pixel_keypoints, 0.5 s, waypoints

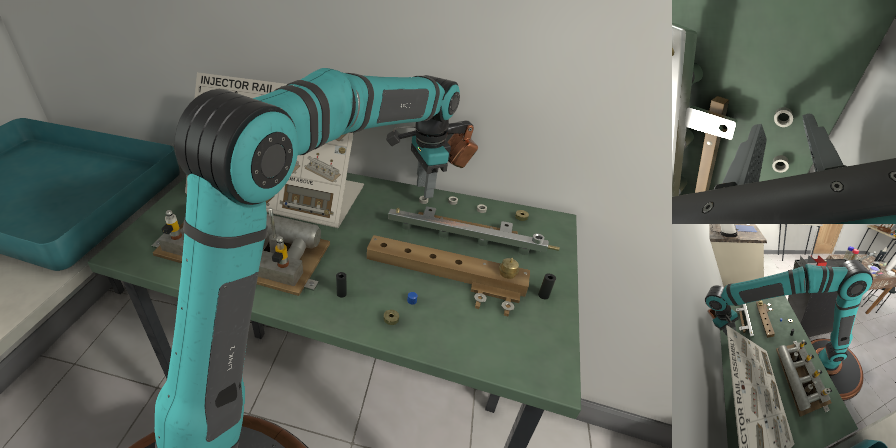R 214 -89 1110, 2 79 62, -20 -60 77, 40. Camera 671, -3 -78 -62

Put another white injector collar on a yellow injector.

R590395517590469517582449516
